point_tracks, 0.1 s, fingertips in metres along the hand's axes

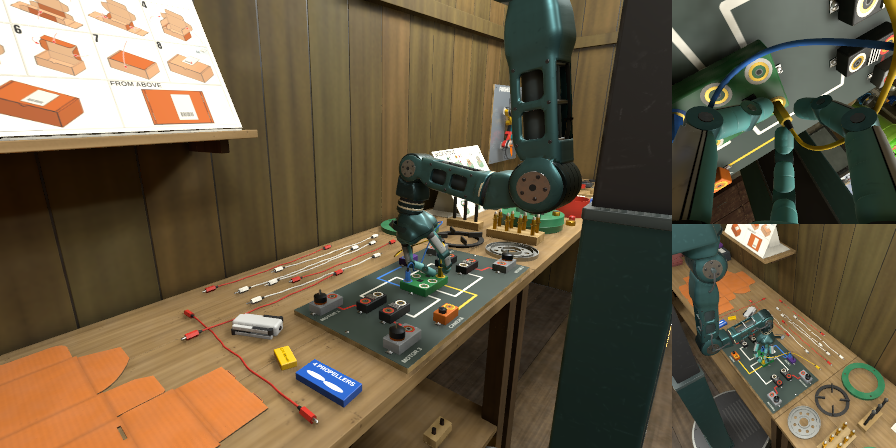R 246 102 878, 54 82 20, 84 -50 -22, 23, tips 0 -20 152, 17 10 152, -17 10 152. Base. Camera 396, -3 -96 -27
0: (413.2, 224.4, 0.854)
1: (430.3, 270.0, 0.882)
2: (446.3, 261.5, 0.873)
3 thumb: (0.000, -0.020, 0.152)
4 index: (0.017, 0.010, 0.152)
5 middle: (-0.017, 0.010, 0.152)
base: (0.000, 0.000, 0.000)

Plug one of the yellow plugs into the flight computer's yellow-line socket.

0: (413.1, 222.0, 0.852)
1: (429.4, 268.2, 0.881)
2: (447.0, 258.9, 0.871)
3 thumb: (0.000, -0.026, 0.154)
4 index: (0.017, 0.009, 0.152)
